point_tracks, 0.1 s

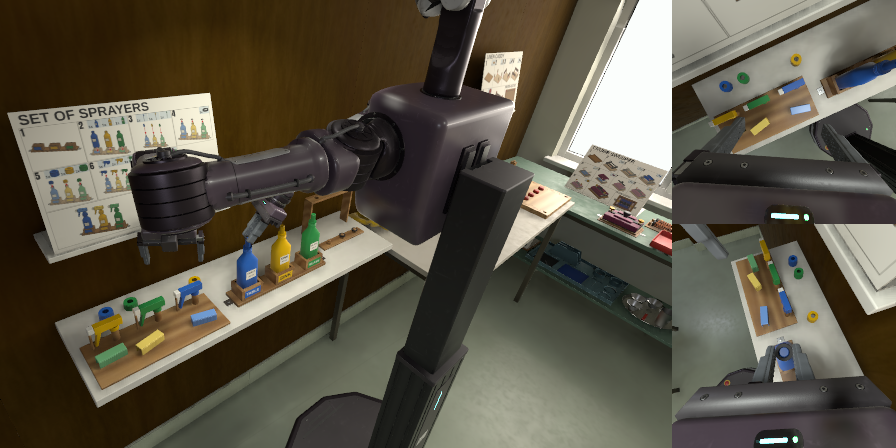R -245 33 1148, -60 79 16, -49 -52 70, 24. L -391 80 981, -19 66 72, 96 -3 28, 110. Base. Camera 1691, 13 -84 -53
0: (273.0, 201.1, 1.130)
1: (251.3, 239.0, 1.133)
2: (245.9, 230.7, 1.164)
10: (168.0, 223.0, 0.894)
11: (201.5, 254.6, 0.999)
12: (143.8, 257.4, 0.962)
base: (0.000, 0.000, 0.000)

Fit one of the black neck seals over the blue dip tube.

0: (267.4, 200.1, 1.118)
1: (249.8, 239.3, 1.134)
2: (245.2, 232.0, 1.161)
10: (168.0, 223.2, 0.894)
11: (201.5, 254.7, 0.999)
12: (143.8, 257.6, 0.962)
